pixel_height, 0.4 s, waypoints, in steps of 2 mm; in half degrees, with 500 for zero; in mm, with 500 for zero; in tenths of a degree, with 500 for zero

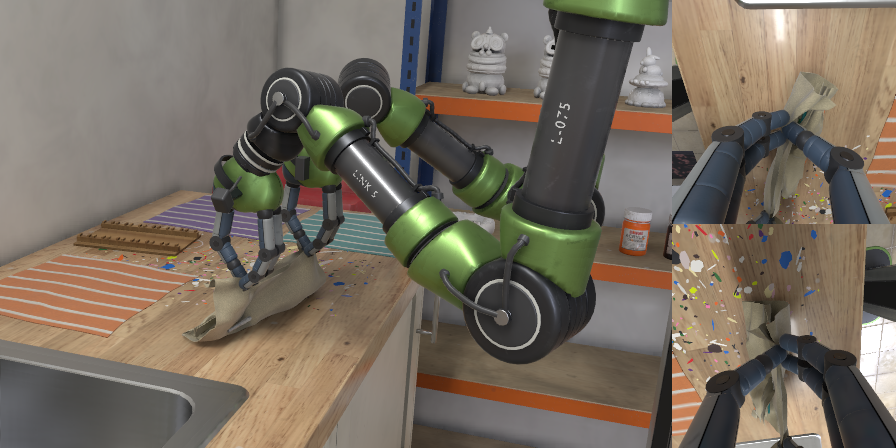R -21 331 1083, 1 100 -1, 92 -1 -39, 0, tips 0 -6 146, 12 4 147, -12 3 147. L -97 331 932, 1 100 0, -92 1 39, 0, tips 0 7 146, 12 -3 147, -12 -4 147. Base. Camera 1330, 1 27 96, 100 -5 0

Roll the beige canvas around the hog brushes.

R326250496499500495500t500518491i500486493m500486493 L264283496499500495500t500482491i500513494m500515493 B500500500
